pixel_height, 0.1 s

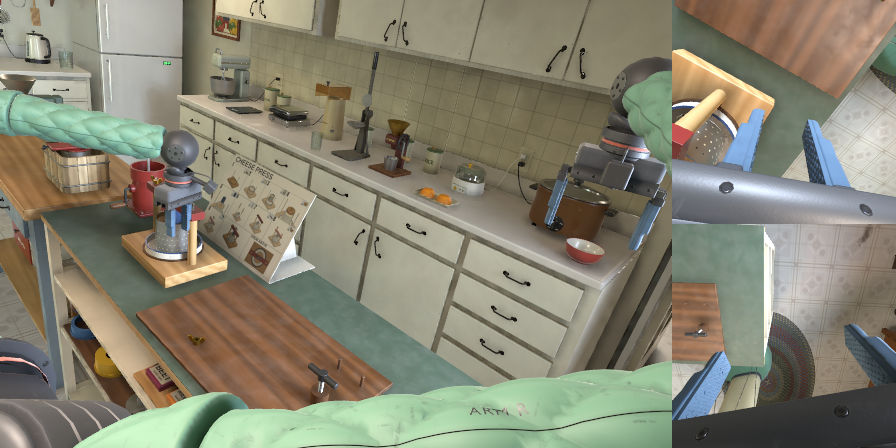R 435 234 639, 0 100 0, 88 0 -48, 110. L -322 537 1040, -1 100 0, -46 0 -89, 38. Base. Camera 749, 6 41 91, 99 -15 0

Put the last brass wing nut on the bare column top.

R590227514 L182243196499490499500 B500500500
